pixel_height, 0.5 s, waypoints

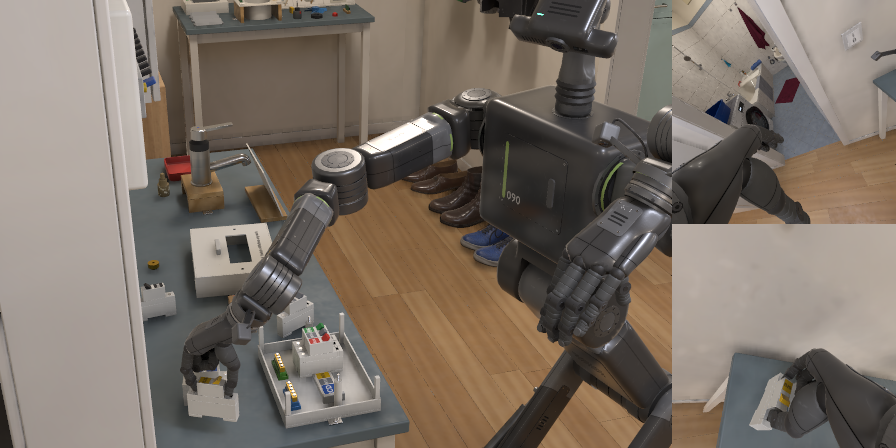R -197 889 1178, 0 100 0, -98 0 20, 25, tips 15 19 124, 15 73 125, 6 44 65, -10 41 58, -21 40 53. L 289 544 864, 0 100 1, 85 0 52, 96, tips 15 12 123, 21 -106 124, 4 -106 125, -13 -107 122, -28 -104 102. Base. Camera 991, 0 45 89, 100 -1 0

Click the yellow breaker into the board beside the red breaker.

R226359139499492500485t501518497i502483497m500500498r500501499l500501499 L586310446 B500500500
